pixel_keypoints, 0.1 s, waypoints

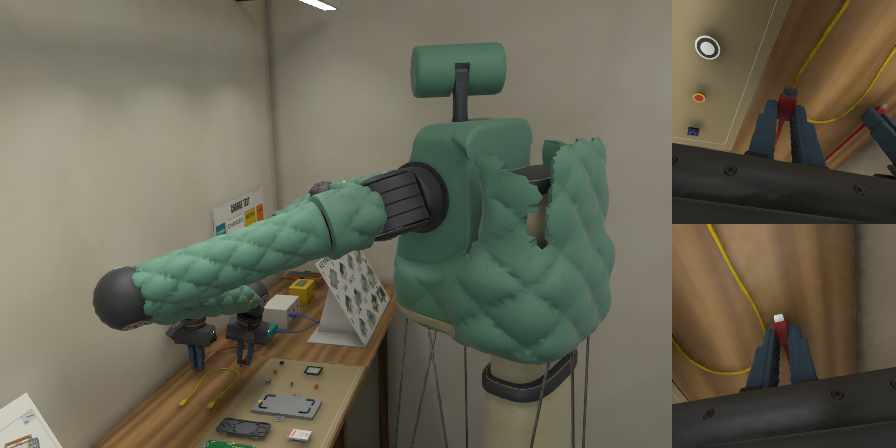R -395 405 1657, 3 97 23, -96 -3 28, 11. L -257 380 1623, -16 91 38, -98 -18 2, 15. Base. Camera 791, -3 -97 -23

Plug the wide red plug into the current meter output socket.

R360638499367697500360695498 L414634503407689502413690502 B500500500
